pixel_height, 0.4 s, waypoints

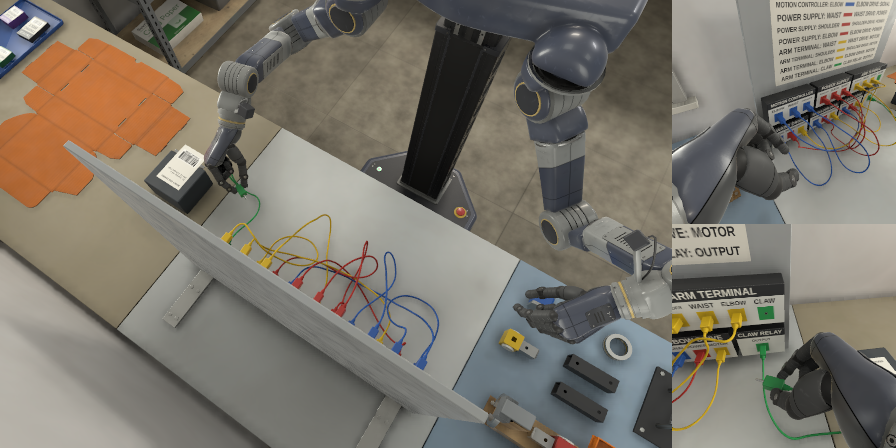R -253 901 471, 32 81 -49, -85 1 -53, 3, tips 16 34 124, 16 59 125, 6 45 63, -10 43 56, -22 42 51. L 321 785 170, -50 79 35, 73 16 67, 11, tips 15 -28 124, 15 -65 125, 7 -43 74, -10 -40 66, -21 -39 59. Base. Camera 1056, -2 92 38, 100 3 0

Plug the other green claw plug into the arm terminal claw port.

R233189168501550500497t502517494i502485494r500499500l500500500 L526301271500500500500t500500500i501501500m500500499r500500500l499500500 B500500500
